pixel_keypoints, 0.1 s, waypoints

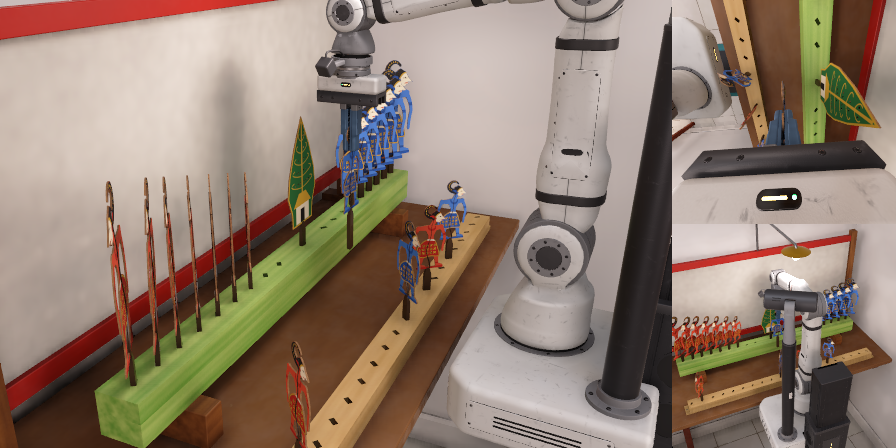R 26 -142 1213, 0 93 36, -91 -16 39, 2. Base. Camera 1468, 0 -93 -38

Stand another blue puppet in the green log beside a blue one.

R514251587516347584509345585
